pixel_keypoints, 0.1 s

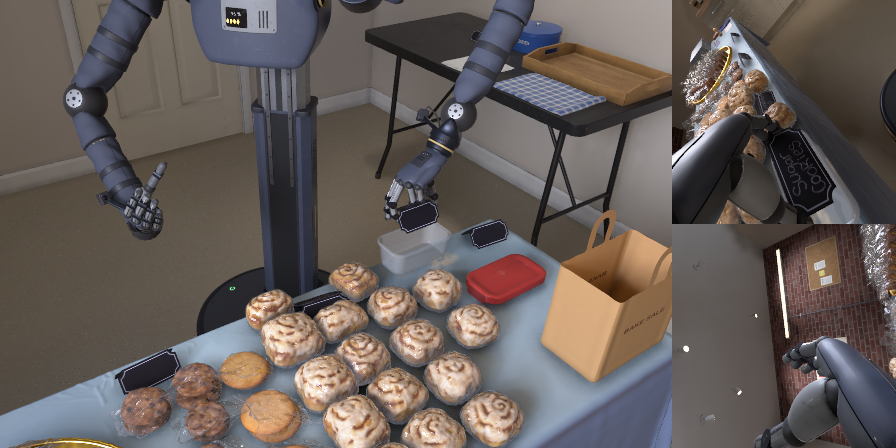R -353 -82 1195, 50 -68 -54, -13 55 -82, 92, tips 15 -7 124, 21 100 125, 4 100 125, -12 101 122, -28 100 104. L 164 -31 1337, 6 87 49, 88 -28 39, 90, tips 14 9 123, 23 -103 123, 5 -88 125, -10 -43 56, -22 -42 51. Camera 835, 1 -83 -55

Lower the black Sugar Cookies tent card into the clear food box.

R296498500327414502304458498t500501500i500501500m500500500r500500500l500500500 L580409490596475494558493499t500489502i500507501m499503500r500501501l501500500
